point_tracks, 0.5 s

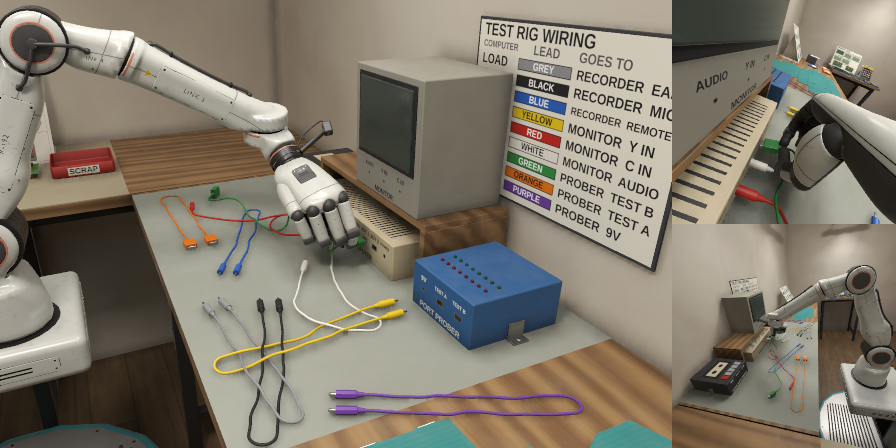R 20 48 1095, 35 88 33, 38 19 -91, 0, tips 22 52 155, 27 72 157, 9 62 97, -14 59 86, -31 57 78. Base. Camera 519, 0 -92 -40
0: (323.1, 191.8, 1.056)
1: (343.4, 247.1, 1.105)
2: (347.5, 249.5, 1.086)
3: (0.022, 0.052, 0.155)
4: (0.027, 0.072, 0.157)
5: (0.009, 0.062, 0.097)
6: (-0.014, 0.059, 0.086)
7: (-0.031, 0.057, 0.078)
base: (0.000, 0.000, 0.000)

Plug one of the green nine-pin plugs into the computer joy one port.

0: (331.3, 200.1, 1.005)
1: (341.3, 255.8, 1.068)
2: (345.4, 260.4, 1.051)
3: (0.025, 0.057, 0.153)
4: (0.028, 0.068, 0.154)
5: (0.009, 0.062, 0.094)
6: (-0.015, 0.060, 0.083)
7: (-0.030, 0.058, 0.076)
